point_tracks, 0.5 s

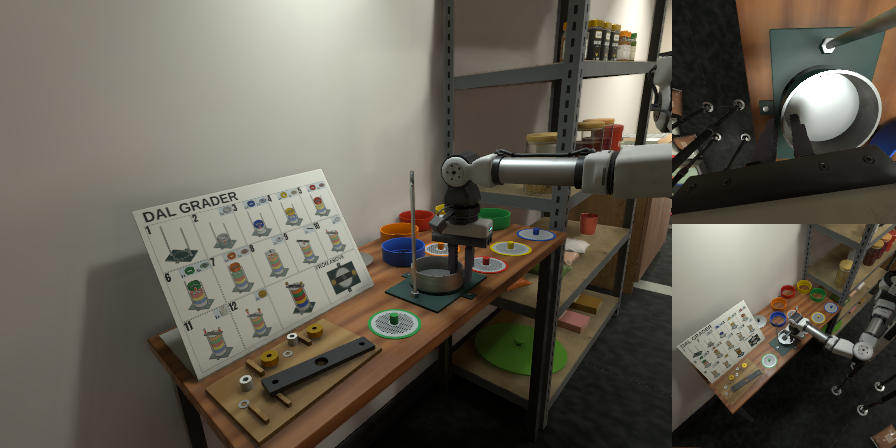R 267 106 804, 8 95 29, -81 -11 58, 19. Base. Camera 407, -9 -95 -30
0: (460.7, 218.8, 0.770)
1: (469.3, 274.2, 0.793)
2: (450.9, 270.9, 0.816)
base: (0.000, 0.000, 0.000)

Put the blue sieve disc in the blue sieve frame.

0: (461.0, 185.9, 0.750)
1: (469.8, 243.8, 0.773)
2: (450.9, 241.2, 0.796)
